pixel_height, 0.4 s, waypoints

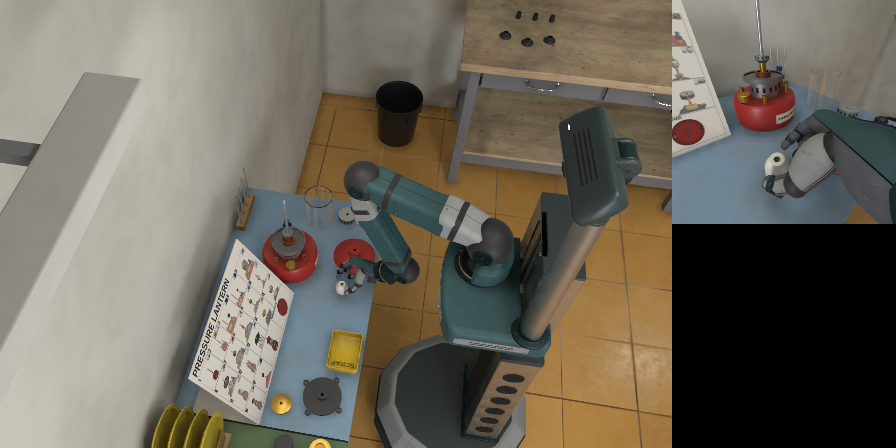R 17 1716 1001, -59 77 -26, -40 0 92, 30, tips 15 16 124, 15 78 125, 6 44 74. Base. Camera 1763, 0 81 58, 100 0 0

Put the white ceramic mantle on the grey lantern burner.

R342285029500500500501t500499500i500500500m501500500 B500500500
